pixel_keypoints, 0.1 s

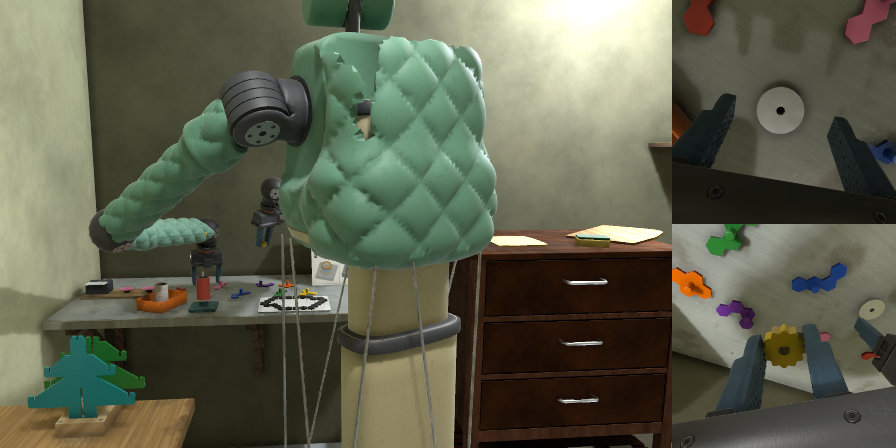R -269 68 1935, -22 91 35, -64 14 -76, 30. L -481 208 1945, -12 90 41, 92 -5 38, 74. Base. Camera 553, 0 -99 -15

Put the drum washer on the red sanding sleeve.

R432481500430524498422528502 L371549502 B500500500
